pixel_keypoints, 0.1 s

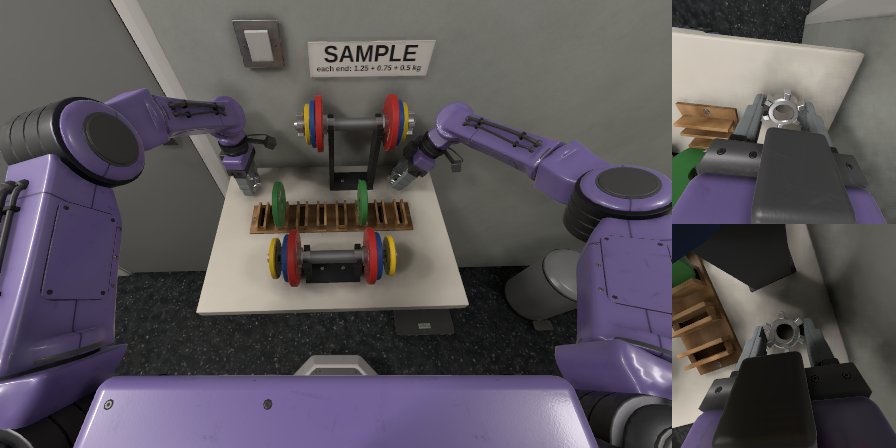R 182 -135 760, -44 45 78, 17 -81 57, 54. L -246 -118 754, 3 58 82, 7 -82 57, 54. Base. Head 0 57. Camera 1439, 0 -54 -84

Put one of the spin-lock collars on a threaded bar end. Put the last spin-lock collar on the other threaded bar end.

R603389475565439458567421463 L389389468412438454408457445
